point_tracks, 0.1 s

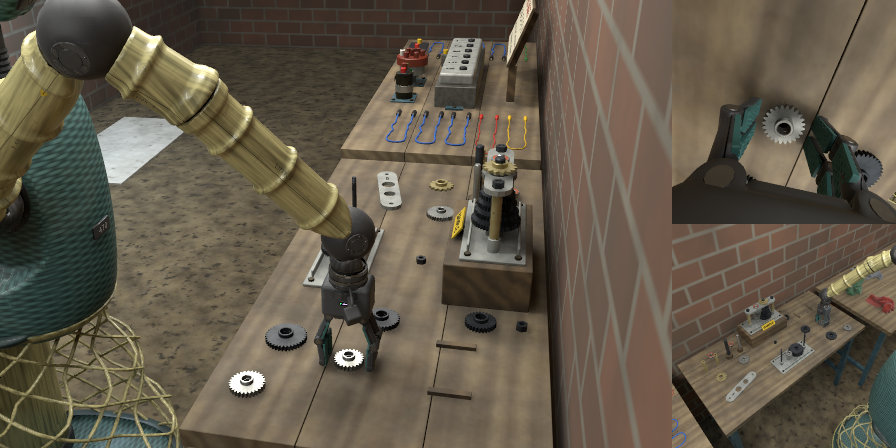R 22 223 1277, 1 89 45, -98 -9 20, 67. Base. Camera 784, -3 -90 -44
0: (347.3, 293.5, 1.222)
1: (372.7, 356.0, 1.268)
2: (322.8, 349.7, 1.285)
base: (0.000, 0.000, 0.000)

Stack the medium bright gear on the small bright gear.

0: (347.3, 293.2, 1.221)
1: (362.0, 354.5, 1.271)
2: (333.4, 350.7, 1.281)
